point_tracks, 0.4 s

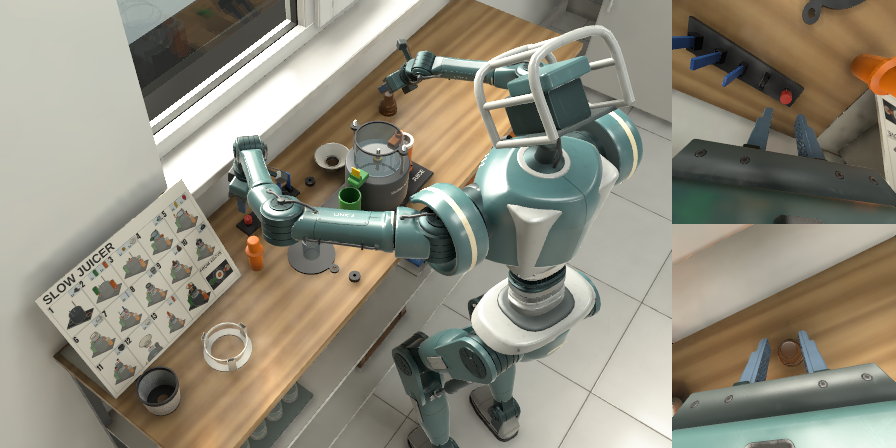R 156 -410 2124, -40 9 91, 78 -50 39, 40. L -231 -55 1838, -13 58 81, -37 73 -58, 32. Base. Camera 2271, 0 -63 -78
0: (407.5, 73.4, 2.014)
1: (379.9, 88.9, 2.112)
2: (395.0, 80.4, 2.136)
10: (246.4, 172.0, 1.741)
11: (240.4, 208.9, 1.823)
12: (249.4, 194.6, 1.853)
base: (0.000, 0.000, 0.000)

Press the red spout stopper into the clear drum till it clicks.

0: (407.5, 73.4, 2.015)
1: (379.9, 88.8, 2.112)
2: (395.0, 80.3, 2.136)
10: (248.3, 185.7, 1.780)
11: (242.3, 221.1, 1.861)
12: (251.0, 206.9, 1.891)
